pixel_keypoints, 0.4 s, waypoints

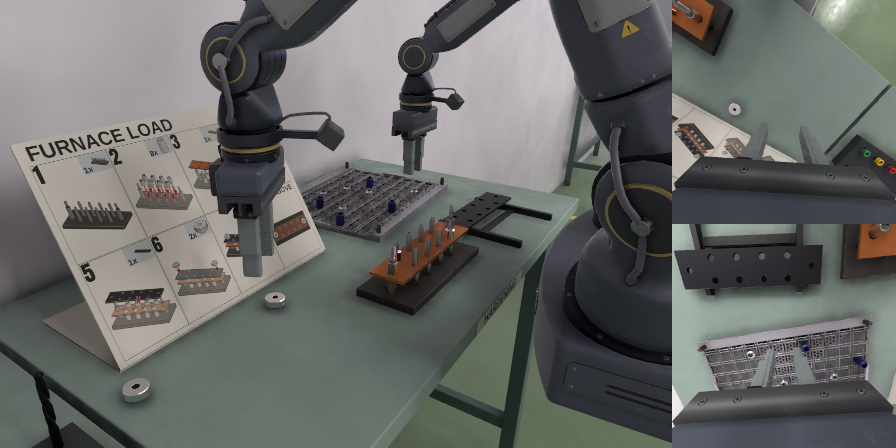R 162 -121 1095, 1 92 38, -58 32 -75, 25. L -90 37 612, 1 92 39, -13 39 -91, 44. Base. Camera 418, -1 -92 -39

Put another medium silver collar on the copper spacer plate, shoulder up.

R580339573581416567573421573 L415398500415564500429528500 B500500500
